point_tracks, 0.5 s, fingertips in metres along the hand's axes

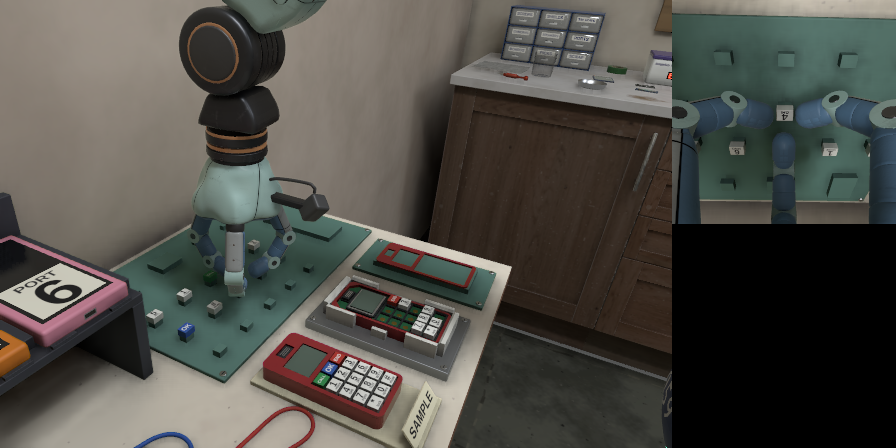R -109 63 563, -7 88 46, -82 21 -53, 20, tips 0 -17 133, 16 9 133, -15 9 133. Base. Camera 345, 6 -88 -46
0: (237.2, 181.2, 0.507)
1: (255.5, 273.7, 0.573)
2: (223.5, 283.1, 0.552)
3 thumb: (0.000, -0.017, 0.133)
4 index: (0.016, 0.009, 0.133)
5 middle: (-0.015, 0.009, 0.133)
base: (0.000, 0.000, 0.000)

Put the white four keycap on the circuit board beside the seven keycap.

0: (237.0, 190.4, 0.511)
1: (255.6, 281.1, 0.577)
2: (223.2, 290.8, 0.557)
3 thumb: (0.000, -0.018, 0.133)
5 middle: (-0.016, 0.009, 0.133)
